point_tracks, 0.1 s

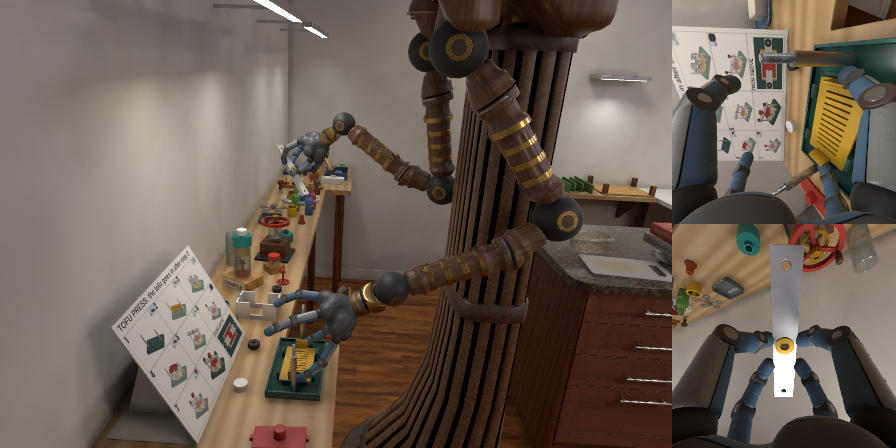R -170 -226 1866, -70 46 54, -71 -48 -51, 44, tips 0 -32 178, 33 2 178, 2 32 177, -31 -2 177. L -113 278 1198, -88 44 20, 37 34 86, 177, tips 0 106 179, 91 0 183, 0 -91 183, -106 -6 179. Base. Camera 1659, 4 -94 -33
0: (312.2, 147.7, 1.800)
1: (297.4, 169.0, 1.882)
2: (284.8, 160.0, 1.849)
3: (0.000, -0.032, 0.178)
4: (0.033, 0.002, 0.178)
5: (0.002, 0.032, 0.177)
6: (-0.031, -0.002, 0.177)
10: (331.7, 315.3, 1.173)
11: (306.3, 339.9, 1.283)
12: (270.2, 328.7, 1.112)
13: (0.000, 0.106, 0.179)
14: (0.091, 0.000, 0.183)
15: (0.000, -0.091, 0.183)
16: (-0.106, -0.006, 0.179)
base: (0.000, 0.000, 0.000)

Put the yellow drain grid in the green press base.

0: (312.1, 147.5, 1.800)
1: (295.9, 167.8, 1.878)
2: (286.3, 160.9, 1.852)
3: (0.002, -0.019, 0.172)
4: (0.015, -0.011, 0.169)
5: (-0.010, 0.017, 0.170)
6: (-0.017, 0.010, 0.170)
10: (331.9, 316.3, 1.174)
11: (306.3, 340.9, 1.283)
12: (270.4, 329.3, 1.112)
13: (0.000, 0.107, 0.179)
15: (0.000, -0.092, 0.182)
16: (-0.107, -0.005, 0.179)
